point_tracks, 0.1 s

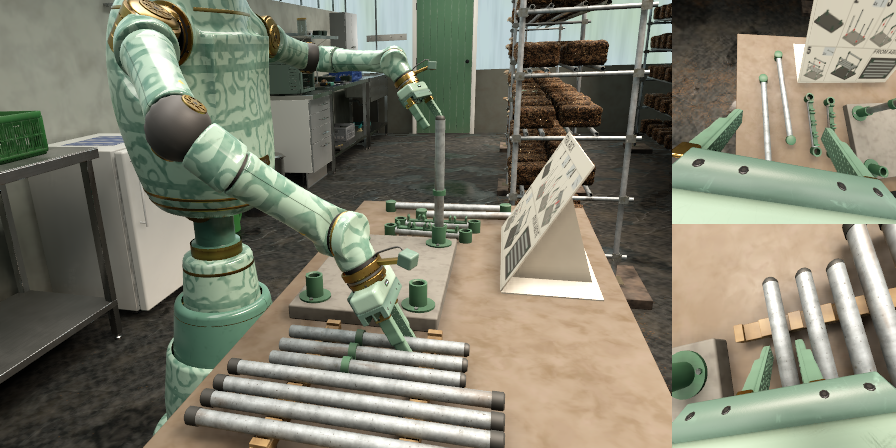R 114 194 885, 50 85 13, -28 31 -91, 32. L 278 -293 1563, 53 84 -5, -52 28 -81, 110. Base. Camera 483, -4 -95 -30
0: (368.6, 280.3, 0.869)
1: (407.8, 334.6, 0.909)
2: (402.4, 350.9, 0.861)
10: (409.2, 86.1, 1.570)
11: (422.9, 123.8, 1.511)
12: (440.2, 118.1, 1.616)
base: (0.000, 0.000, 0.000)

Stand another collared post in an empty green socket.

0: (370.1, 283.2, 0.870)
1: (409.3, 337.4, 0.909)
2: (403.9, 353.8, 0.862)
10: (409.2, 86.1, 1.570)
11: (423.0, 123.9, 1.511)
12: (440.2, 118.1, 1.616)
